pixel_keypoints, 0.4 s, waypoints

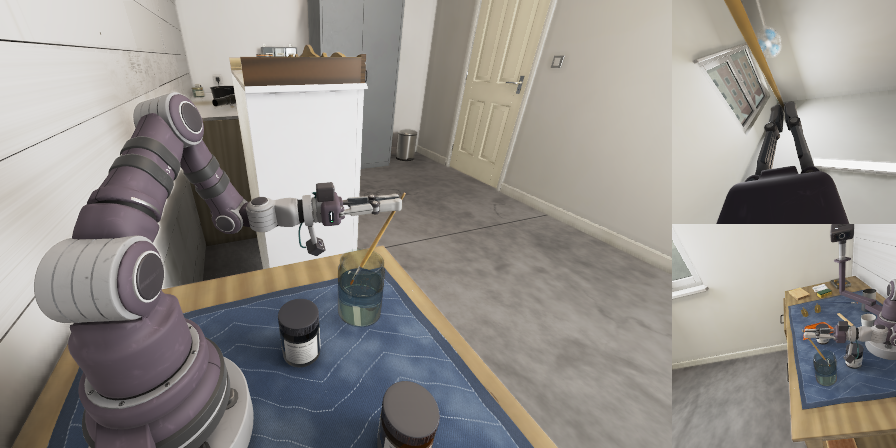R 80 -32 441, 99 -10 5, -9 -49 87, 4. Camera 1217, 0 -87 -49

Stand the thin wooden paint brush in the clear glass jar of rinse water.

R469525560544519565542510554
